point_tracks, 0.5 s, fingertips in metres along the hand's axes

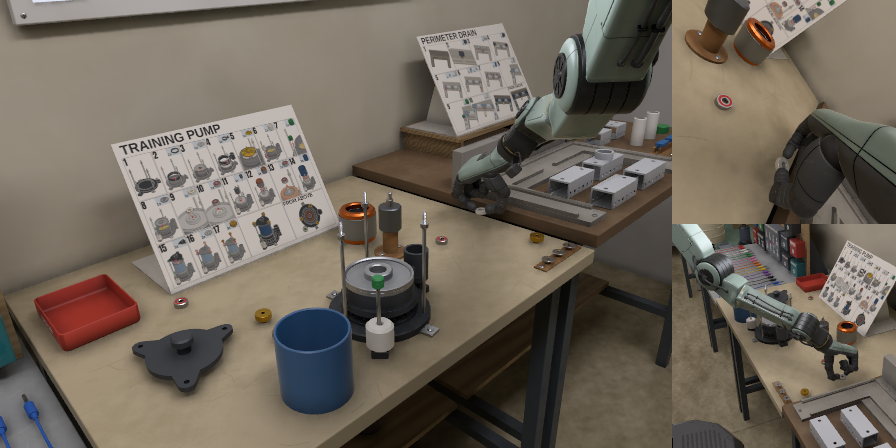R 327 -29 1228, 21 79 57, -78 -21 59, 9, tips 23 35 129, 24 74 131, 8 53 80, -14 49 71. Base. Camera 516, -6 -91 -40
0: (476.6, 164.3, 1.160)
1: (486.3, 211.2, 1.220)
2: (474.2, 208.7, 1.237)
3 thumb: (0.023, 0.035, 0.129)
4 index: (0.024, 0.074, 0.131)
5 middle: (0.008, 0.053, 0.080)
6 ring: (-0.014, 0.049, 0.071)
base: (0.000, 0.000, 0.000)

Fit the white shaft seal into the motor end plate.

0: (469.2, 155.4, 1.122)
1: (478.1, 204.1, 1.183)
2: (469.8, 202.2, 1.195)
3 thumb: (0.023, 0.038, 0.127)
4 index: (0.024, 0.070, 0.130)
6 ring: (-0.014, 0.050, 0.071)
